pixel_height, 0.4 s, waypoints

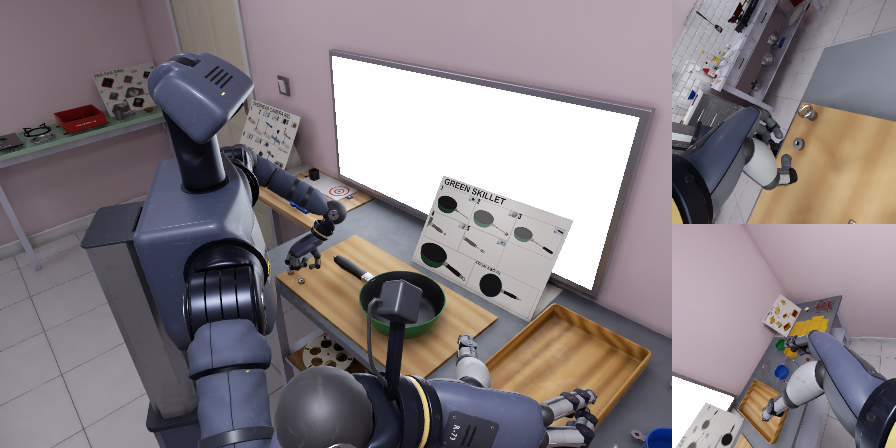R 156 379 316, 50 38 78, 80 12 -58, 96, tips 15 -12 123, 21 106 124, 4 106 125, -13 107 122, -28 104 102. L -162 893 1175, -2 99 -16, 99 3 10, 15, tips 17 -25 106, 17 -67 107, 6 -43 74, -10 -40 66, -21 -39 59. Camera 949, -4 53 85, 100 7 0

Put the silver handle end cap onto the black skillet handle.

R521371570500500500500 L299276035500508501504t500502501i499497501m500500500r500500500l500500500
